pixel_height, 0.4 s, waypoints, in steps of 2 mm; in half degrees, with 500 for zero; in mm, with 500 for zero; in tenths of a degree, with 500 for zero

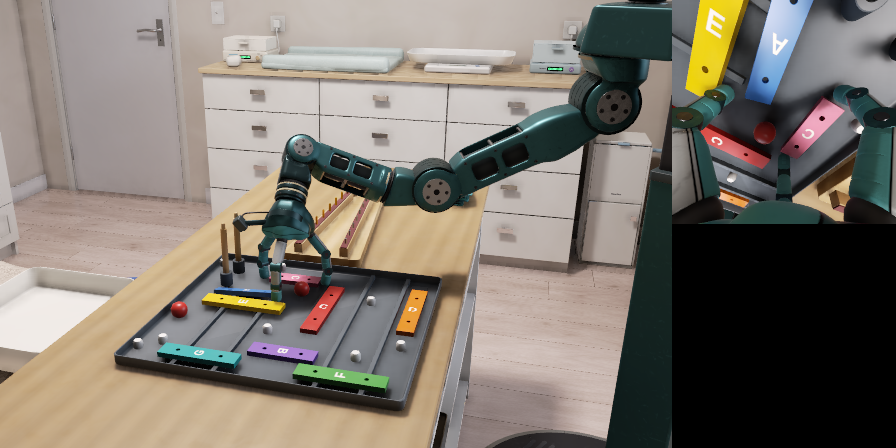R -91 564 1178, -2 100 -9, 25 9 96, 125, tips 0 -71 153, 61 35 152, -62 36 153. Base. Camera 1366, 0 35 93, 100 0 0

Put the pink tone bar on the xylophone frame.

R288281400500500500485t500511500i495497500m509495500
